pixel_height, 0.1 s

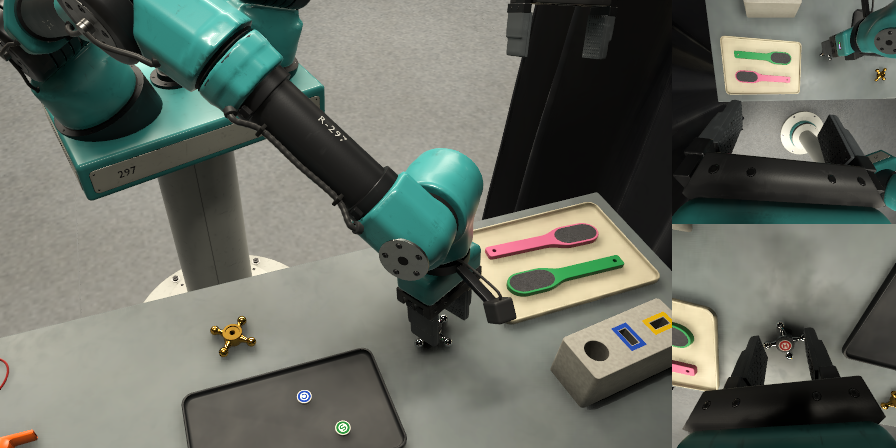R 130 635 475, 11 99 -12, -73 0 -68, 48. L 273 389 705, -3 89 -45, -98 -11 -15, 94. Camera 681, 0 70 71, 100 0 0

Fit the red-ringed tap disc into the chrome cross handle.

R433293080497500498506 L556046292
